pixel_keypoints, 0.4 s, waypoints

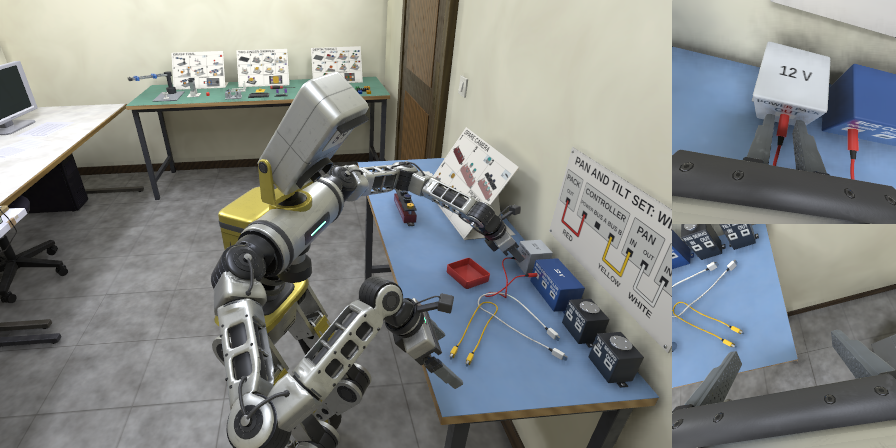R 215 258 838, 66 63 41, 5 51 -86, 110. L 564 96 1335, 69 60 42, 8 51 -86, 24. Base. Camera 1627, -2 -86 -51

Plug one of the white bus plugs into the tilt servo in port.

R565646484 L656507495680547495674535495 B500500500
